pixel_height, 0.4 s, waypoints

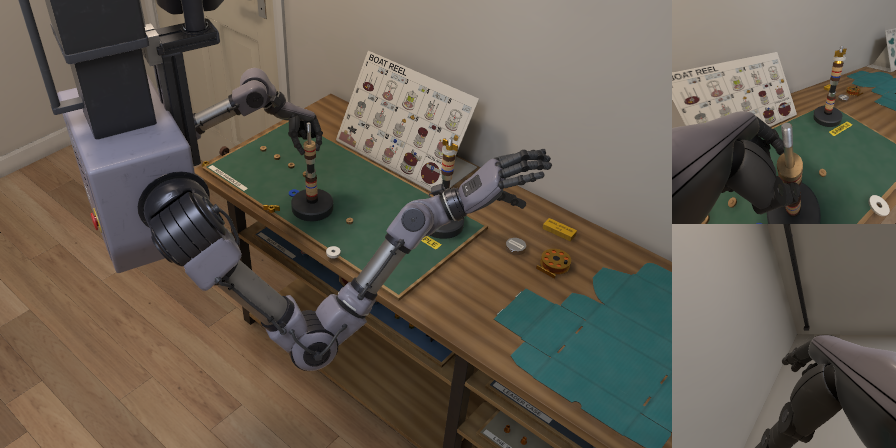R 361 874 1125, 98 18 8, 19 -98 -1, 96, tips 15 -12 123, 26 105 124, 5 106 125, -16 106 122, -40 102 103. L -90 1150 1636, 21 87 -44, -84 -8 -54, 15, tips 15 -25 124, 22 -66 126, 5 -43 74, -11 -40 66, -27 -38 59. Base. Camera 1369, -1 66 75, 100 1 0

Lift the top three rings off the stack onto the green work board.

R530180495i500500500r500500500 L308147219500500500485t501485497i499514495m500500495r500500495l500500497 B500500500
